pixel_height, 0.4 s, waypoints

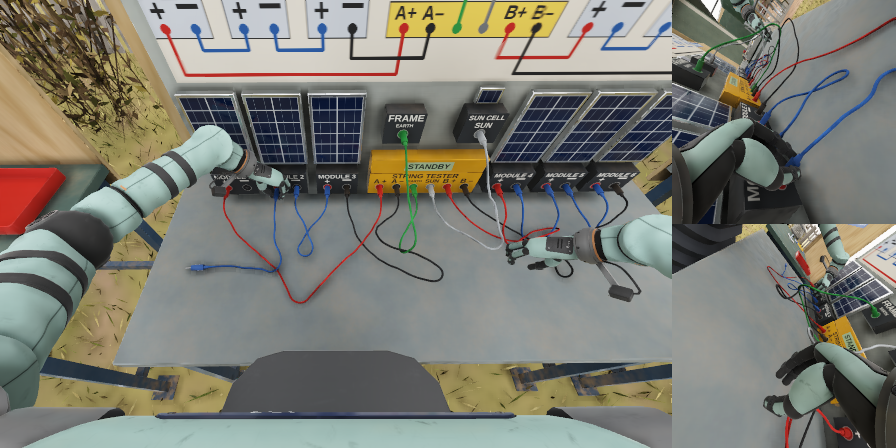R 409 545 277, 6 99 13, -91 0 42, 26, tips 13 20 105, 18 58 105, 3 59 106. L -156 551 479, -1 98 18, -100 0 -4, 8, tips 13 -27 104, 20 -47 106, 3 -49 105. Base. Head 0 54. Camera 632, 0 82 57, 100 0 0

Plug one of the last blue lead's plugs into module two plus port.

R522262086500500500499t500501500i501500500m501500500 L276193082500500500492t501485495i497510496m501503499
